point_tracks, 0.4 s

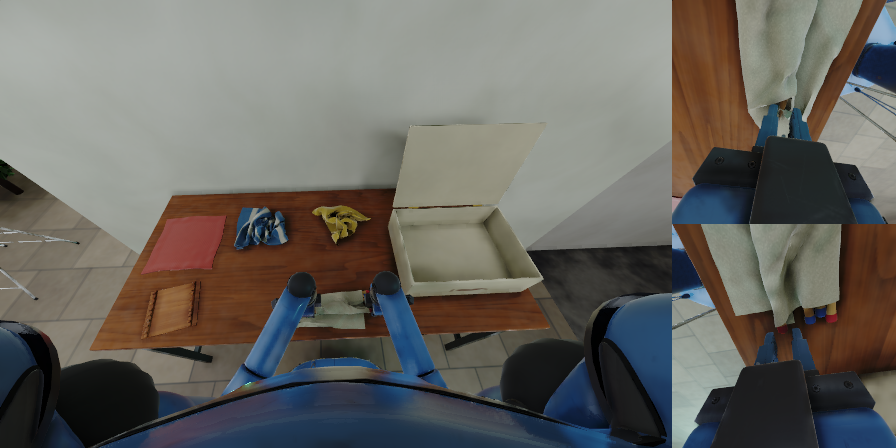R 141 304 807, 0 60 80, -4 -80 60, 24. L -94 301 787, 0 60 80, 5 80 -60, 20. Base. Camera 858, 0 -60 -80
0: (379.3, 296.0, 0.711)
1: (374.9, 313.7, 0.794)
2: (373.1, 301.2, 0.820)
10: (304.8, 297.3, 0.691)
11: (308.2, 314.5, 0.775)
12: (308.5, 302.9, 0.799)
base: (0.000, 0.000, 0.000)

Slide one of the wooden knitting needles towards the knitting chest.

0: (378.9, 297.1, 0.718)
1: (374.7, 314.5, 0.800)
2: (372.8, 302.0, 0.827)
10: (306.1, 299.4, 0.707)
11: (309.4, 316.0, 0.791)
12: (309.6, 304.5, 0.815)
